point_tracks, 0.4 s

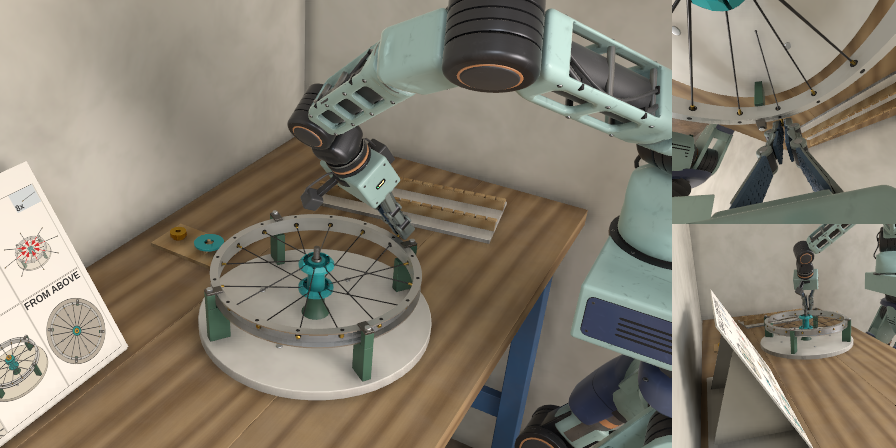R 103 2 1242, 45 52 73, -60 -43 68, 5. Base. Camera 752, 3 -86 -51
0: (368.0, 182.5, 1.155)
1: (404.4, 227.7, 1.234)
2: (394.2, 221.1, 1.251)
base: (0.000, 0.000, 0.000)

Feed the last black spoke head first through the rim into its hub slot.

0: (367.9, 182.6, 1.155)
1: (406.5, 228.9, 1.230)
2: (392.3, 219.6, 1.254)
